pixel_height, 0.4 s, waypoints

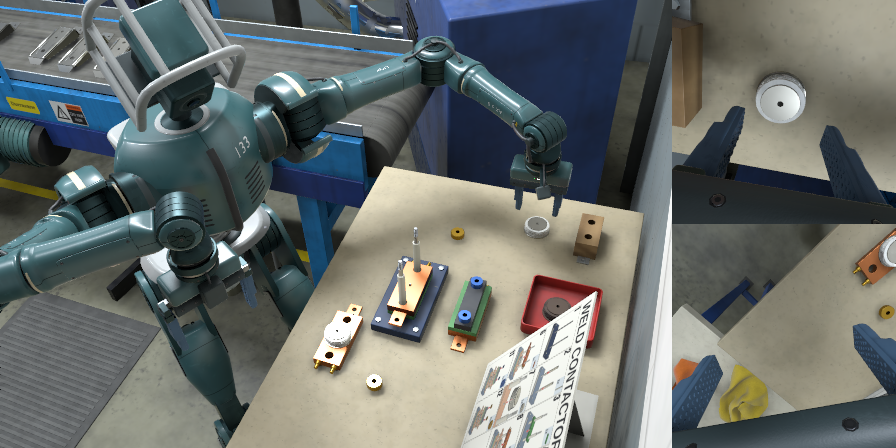R -270 799 644, 0 100 0, 80 0 60, 110. L 311 1004 1052, 4 99 10, -92 0 39, 64. Base. Camera 1076, -8 69 72, 99 11 0

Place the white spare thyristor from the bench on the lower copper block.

R216319277 L536222020501500500500 B500500500
